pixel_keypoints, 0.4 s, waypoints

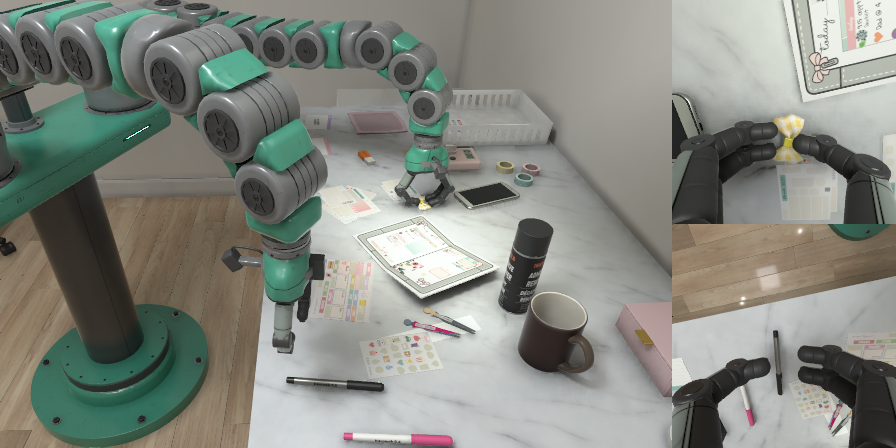R -61 146 695, -1 82 58, 10 -57 81, 26, tips 0 -22 130, 12 21 131, -12 21 130. L 196 -43 1129, 4 84 55, -98 13 -14, 14, tips 0 17 129, 12 -14 130, -12 -15 130. Camera 1364, 1 -82 -58

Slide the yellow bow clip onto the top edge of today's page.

R451556500t500499500i500500500m500500500 L591386485584463486593460485t500498499i500503499m500503499
